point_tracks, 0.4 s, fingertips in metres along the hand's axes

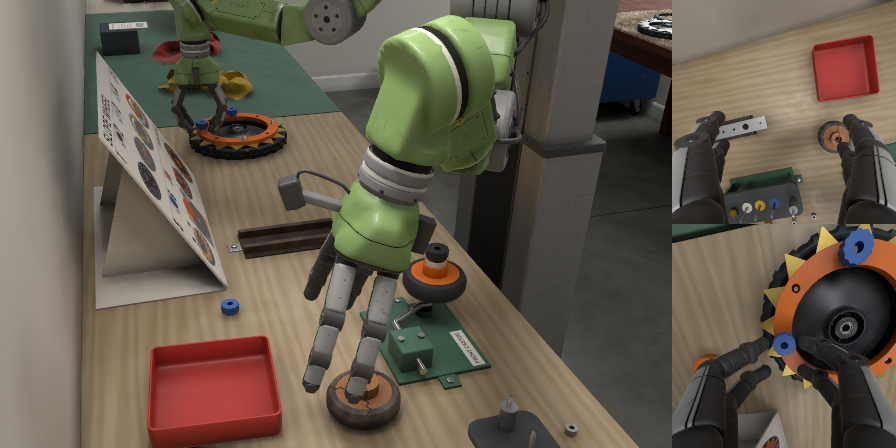R -290 -216 1554, -1 88 48, 99 -6 13, 31, tips 18 -24 147, 18 23 146, -18 23 146, -18 -24 146. L -3 101 666, -32 87 38, -3 -41 91, 126, tips 18 74 147, 18 -74 147, -18 -74 147, -18 74 147. Base. Camera 1438, 1 -88 -48
0: (195.8, 68.2, 1.497)
1: (188.2, 123.3, 1.551)
2: (212.3, 122.3, 1.558)
3 thumb: (0.018, -0.024, 0.147)
4 index: (0.018, 0.023, 0.146)
5 middle: (-0.018, 0.023, 0.146)
6 ring: (-0.018, -0.024, 0.146)
10: (376.4, 218.8, 0.620)
11: (329.4, 292.8, 0.732)
12: (334.0, 380.2, 0.599)
13 thumb: (0.018, 0.074, 0.147)
14 index: (0.018, -0.074, 0.147)
15 middle: (-0.018, -0.074, 0.147)
16 ring: (-0.018, 0.074, 0.147)
base: (0.000, 0.000, 0.000)

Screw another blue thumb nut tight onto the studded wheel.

0: (202.2, 67.6, 1.503)
1: (198.4, 125.4, 1.543)
2: (214.2, 118.7, 1.579)
3 thumb: (0.018, -0.021, 0.147)
4 index: (0.018, 0.021, 0.146)
5 middle: (-0.018, 0.021, 0.146)
6 ring: (-0.018, -0.022, 0.146)
10: (376.0, 218.6, 0.620)
11: (329.1, 292.7, 0.732)
12: (333.7, 380.1, 0.599)
